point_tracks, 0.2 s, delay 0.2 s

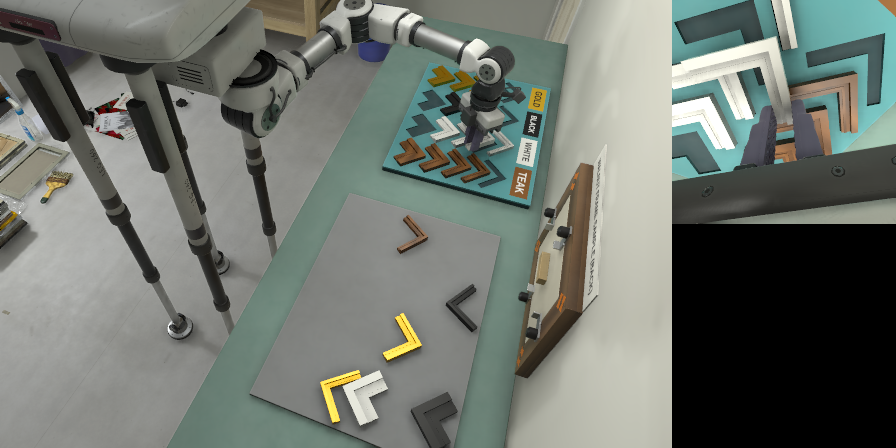R 344 -205 1223, 0 62 78, 41 72 -57, 17. Base. Camera 896, 0 -62 -79
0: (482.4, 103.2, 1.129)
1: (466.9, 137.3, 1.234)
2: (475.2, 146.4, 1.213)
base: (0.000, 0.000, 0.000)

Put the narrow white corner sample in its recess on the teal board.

0: (487.6, 102.1, 1.156)
1: (473.0, 136.4, 1.259)
2: (479.4, 143.3, 1.243)
